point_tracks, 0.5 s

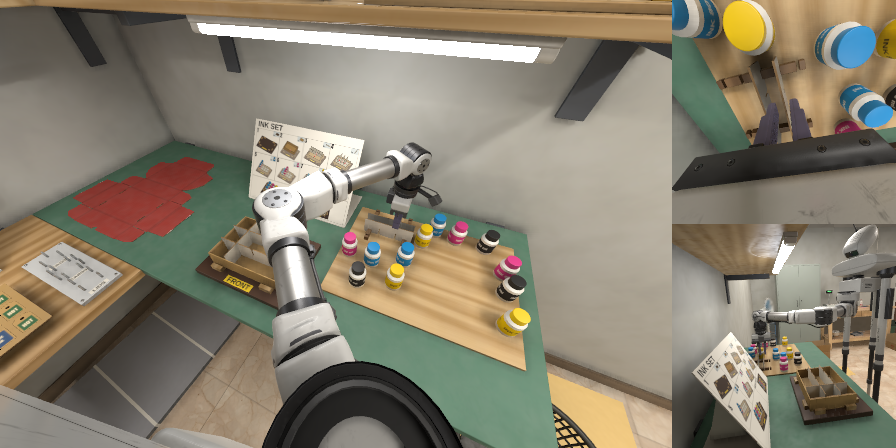R 193 -5 757, -1 70 71, -40 65 -65, 17. Base. Head 14 46. Camera 626, 0 -70 -72
0: (404.2, 191.2, 0.672)
1: (397.4, 217.6, 0.769)
2: (394.7, 225.3, 0.745)
base: (0.000, 0.000, 0.000)
head: (0.240, 0.799)

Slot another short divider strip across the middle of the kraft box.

0: (400.9, 201.3, 0.700)
1: (394.8, 225.6, 0.797)
2: (392.1, 233.2, 0.773)
